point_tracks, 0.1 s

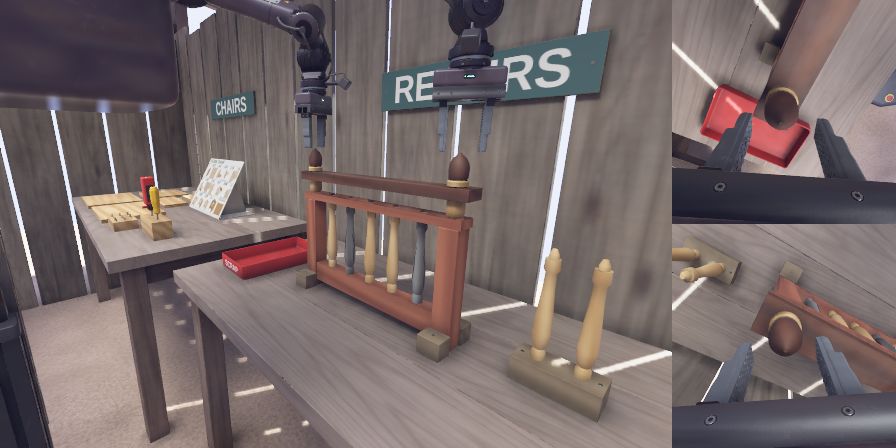R 220 -138 579, 0 97 25, -96 -7 27, 54. L -57 -216 887, 0 97 25, -48 22 -85, 54. Base. Camera 406, 0 -97 -25
0: (468.2, 69.0, 0.549)
1: (484.3, 143.9, 0.569)
2: (438.9, 143.6, 0.589)
10: (313.1, 94.1, 0.858)
11: (306.1, 142.1, 0.856)
12: (320.9, 141.9, 0.919)
base: (0.000, 0.000, 0.000)

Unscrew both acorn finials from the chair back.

0: (466.3, 85.9, 0.557)
1: (482.3, 159.2, 0.576)
2: (437.5, 158.4, 0.597)
10: (313.6, 105.0, 0.866)
11: (306.6, 152.6, 0.864)
12: (321.3, 151.7, 0.928)
